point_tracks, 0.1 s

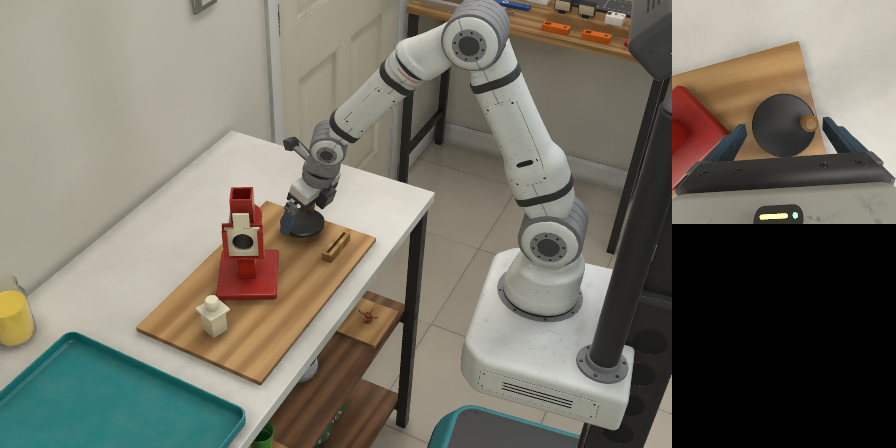R -69 -18 1731, -25 63 74, 62 -48 62, 109. Camera 1112, 0 -79 -62
0: (316.1, 177.3, 1.642)
1: (282.9, 229.6, 1.690)
2: (321.7, 200.7, 1.771)

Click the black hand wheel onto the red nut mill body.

0: (314.7, 183.1, 1.653)
1: (281.6, 235.0, 1.700)
2: (320.5, 205.9, 1.781)
